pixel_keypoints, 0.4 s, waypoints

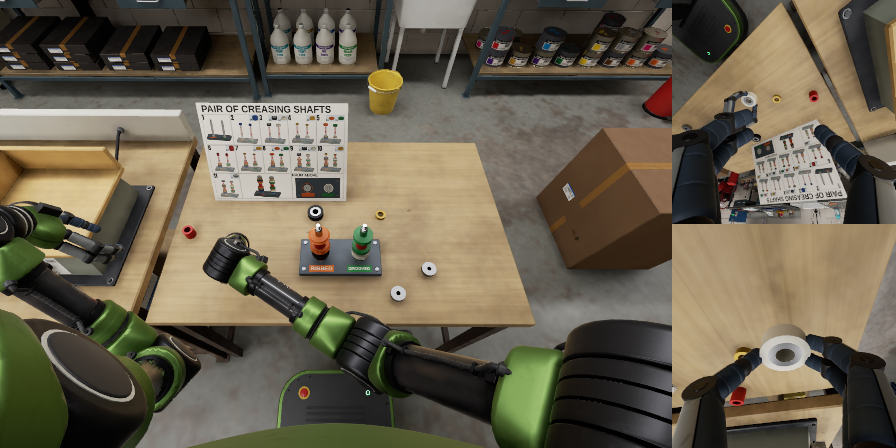R -291 126 845, -30 49 82, -9 84 -54, 43, tips 0 -30 145, 12 30 146, -12 29 146. L -488 33 621, 25 26 93, -75 -57 35, 67, tips 0 43 146, 12 -42 147, -12 -41 146. Base. Head 0 58. Camera 857, 0 -52 -85

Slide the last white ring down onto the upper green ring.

R443507383438529394434553400t500520494i500482496m500484496 L199500499258503501278542498t500500500i500500500m500500500 B500500500
